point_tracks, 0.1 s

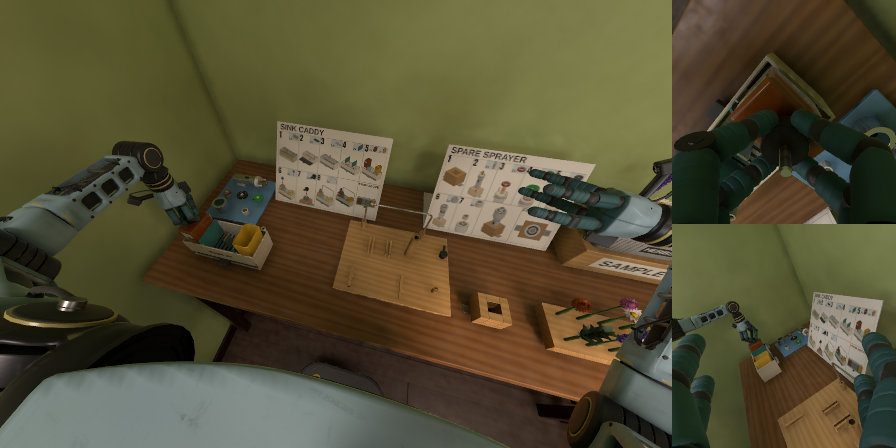R 348 -56 385, -84 -39 38, 52 -36 78, 112, tips 19 -66 131, 19 66 131, -19 66 131, -19 -66 131. L -450 -21 688, 0 60 80, -44 -72 54, 8, tips 19 12 129, 19 -12 129, -19 -12 129, -19 13 129. Base. Camera 696, 0 -60 -80
0: (631.0, 217.0, 0.339)
1: (545.5, 201.0, 0.334)
2: (531.2, 182.1, 0.436)
3: (0.019, -0.066, 0.131)
4: (0.019, 0.066, 0.131)
5: (-0.019, 0.066, 0.131)
6: (-0.019, -0.066, 0.131)
10: (165.0, 187.7, 0.592)
11: (188.3, 212.8, 0.696)
12: (189.1, 219.3, 0.681)
13: (0.019, 0.012, 0.129)
14: (0.019, -0.012, 0.129)
15: (-0.019, -0.012, 0.129)
16: (-0.019, 0.013, 0.129)
base: (0.000, 0.000, 0.000)

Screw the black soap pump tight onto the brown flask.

0: (630.9, 217.0, 0.339)
1: (545.5, 201.0, 0.334)
2: (531.2, 182.0, 0.436)
10: (164.9, 187.7, 0.592)
11: (188.3, 213.7, 0.694)
12: (188.9, 218.3, 0.683)
13: (0.019, 0.011, 0.128)
14: (0.019, -0.009, 0.128)
15: (-0.019, -0.009, 0.128)
16: (-0.019, 0.010, 0.128)
